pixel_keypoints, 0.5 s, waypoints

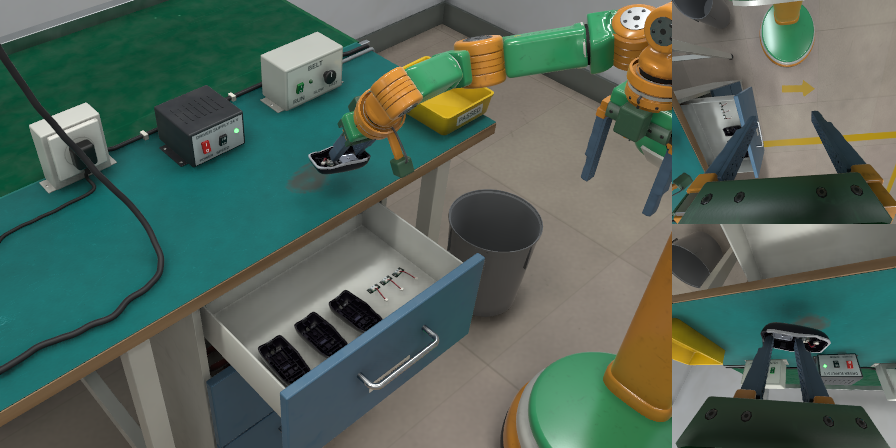R 18 -117 1187, -27 24 93, -90 28 -33, 31. L 363 -47 955, -2 73 68, 66 52 -54, 80. Camera 961, 2 -73 -68

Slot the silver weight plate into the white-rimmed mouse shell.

R529352493527387494494395497 L808328500815474500748417500
